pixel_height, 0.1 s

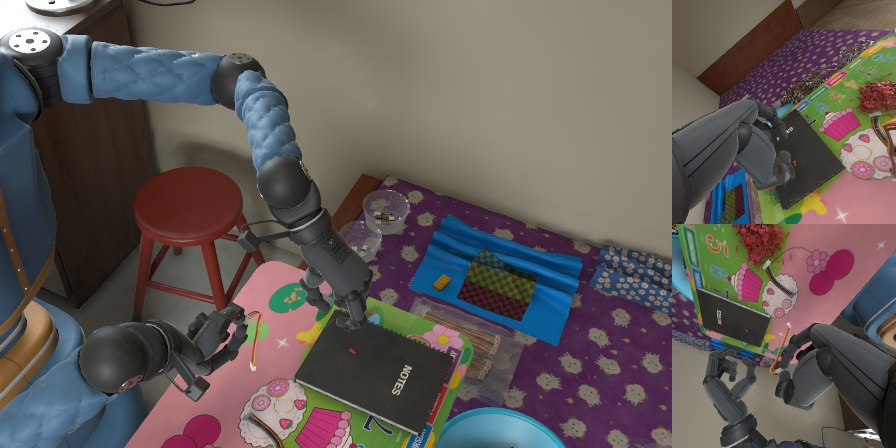R -97 807 599, 64 5 77, -15 99 6, 0, tips 17 37 108, 25 54 109, 6 45 64, -13 42 57. L 29 876 656, -2 100 -8, -85 2 52, 7, tips 17 -30 107, 25 -63 109, 6 -43 75, -13 -40 67. Camera 1254, 3 72 69, 100 -4 0

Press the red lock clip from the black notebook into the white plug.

R242317447t501505498i500495497m500500500r500499500 L352325342505500495500t500500500m500500500r500500499
